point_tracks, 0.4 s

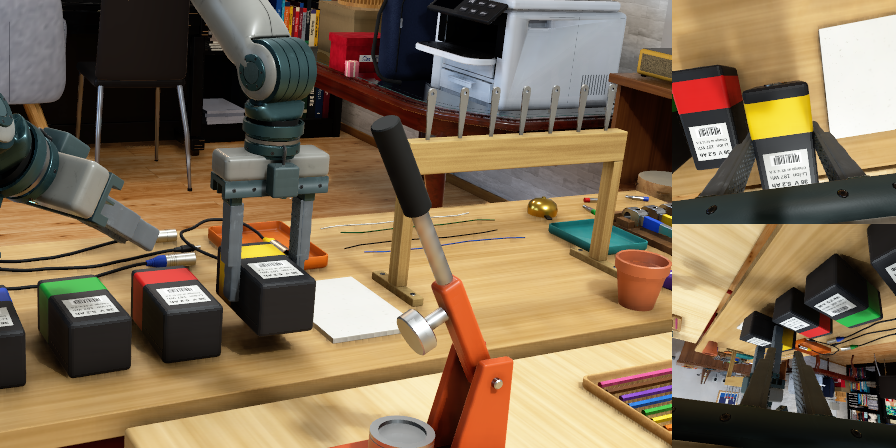R -208 9 1076, 38 34 86, -85 -22 47, 24. L -86 73 1251, -8 95 30, 89 -7 45, 70. Camera 1286, 8 -95 -31
0: (60.6, 188.2, 0.974)
1: (148.4, 236.5, 1.066)
2: (115.6, 226.9, 1.087)
10: (268.5, 188.0, 1.215)
11: (296.7, 281.1, 1.272)
12: (227.1, 288.3, 1.231)

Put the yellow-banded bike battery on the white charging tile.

0: (59.8, 188.0, 0.973)
1: (147.8, 236.2, 1.066)
2: (115.0, 226.6, 1.086)
10: (276.8, 182.9, 1.223)
11: (300.9, 276.0, 1.277)
12: (239.8, 282.3, 1.241)
